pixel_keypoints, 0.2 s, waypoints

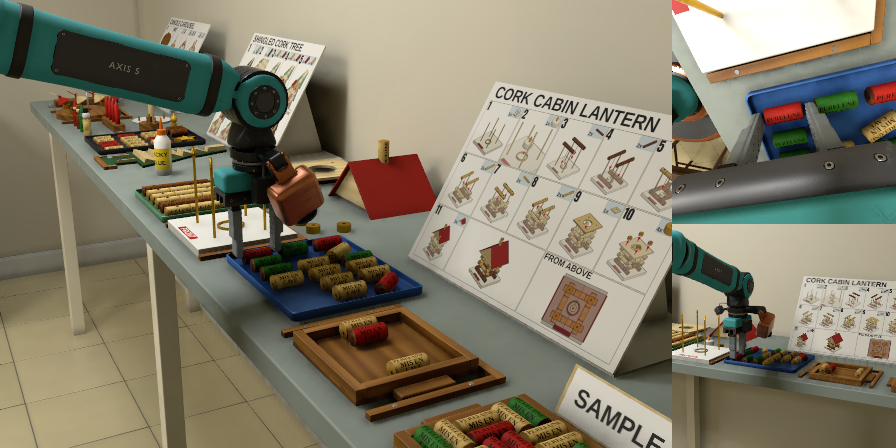R -120 32 1193, 0 95 31, 89 -14 44, 50. Camera 431, 0 -95 -31

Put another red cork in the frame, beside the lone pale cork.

R418415500402535502438525498
